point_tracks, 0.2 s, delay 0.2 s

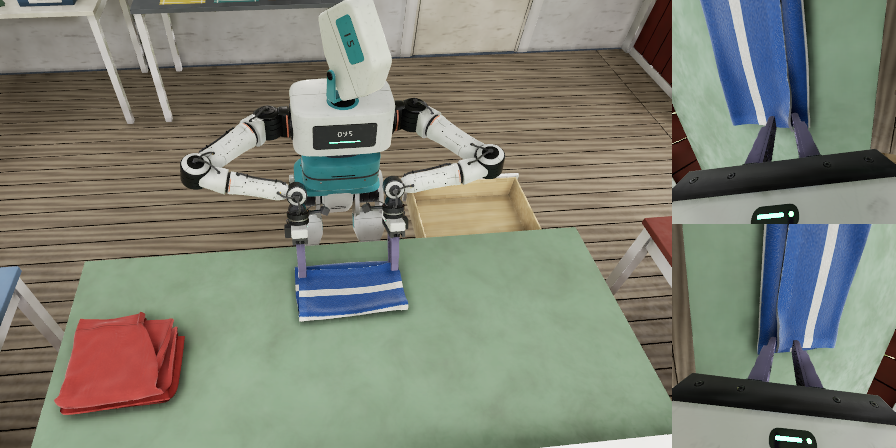R -107 150 1577, 4 93 36, 10 36 -93, 30. L 186 129 1601, 4 93 36, -11 -35 93, 30. Base. Camera 2125, 1 -66 -75
0: (298.8, 235.2, 1.533)
1: (301.1, 266.4, 1.600)
2: (301.6, 273.4, 1.553)
10: (392.3, 228.5, 1.558)
11: (390.6, 259.6, 1.624)
12: (394.0, 266.2, 1.577)
base: (0.000, 0.000, 0.000)

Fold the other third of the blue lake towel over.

0: (299.0, 234.9, 1.525)
1: (301.0, 263.4, 1.605)
2: (301.7, 273.1, 1.552)
10: (392.9, 228.2, 1.549)
11: (390.4, 256.7, 1.628)
12: (394.2, 265.9, 1.575)
